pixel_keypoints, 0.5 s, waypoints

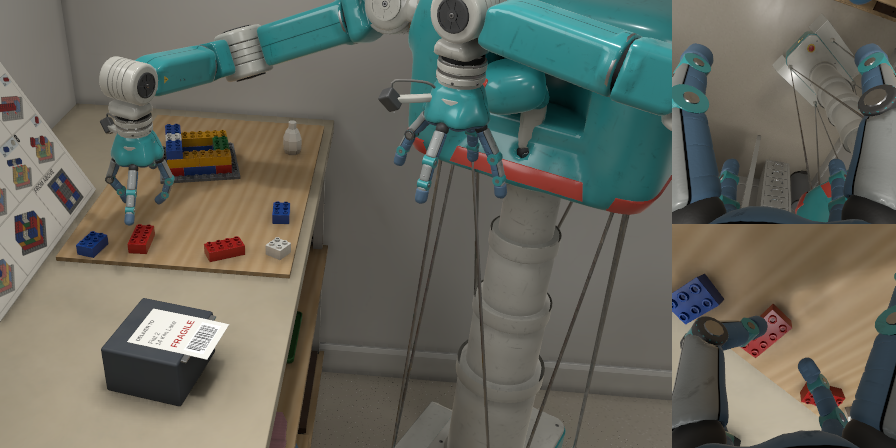R -336 -47 1330, -3 84 53, 100 3 2, 40, tips 0 -27 123, 96 0 108, 0 27 123, -96 0 108. L 147 -66 1000, -3 86 51, -83 -31 47, 126, tips 0 73 123, 73 0 123, 0 -73 123, -73 0 123. Base. Camera 1541, 4 -86 -51

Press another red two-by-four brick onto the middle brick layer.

R295389484284482485321483485t500500500i499500500m500500500r500500500 L622293500 B500500500
